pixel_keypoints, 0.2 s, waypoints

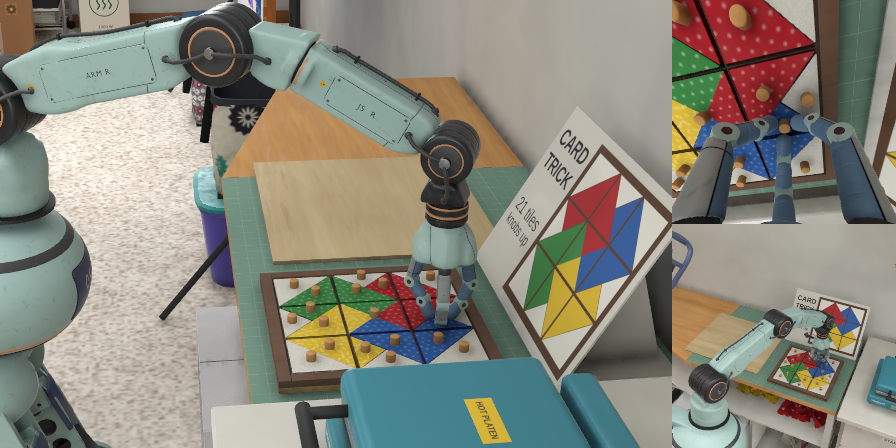R 152 130 1632, -2 91 42, 84 24 -49, 18, tips 0 -17 146, 16 9 146, -14 8 146. Base. Camera 842, 2 -91 -42

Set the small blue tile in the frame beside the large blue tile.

R607506496589612497615624495t500497500i501502500m497502500
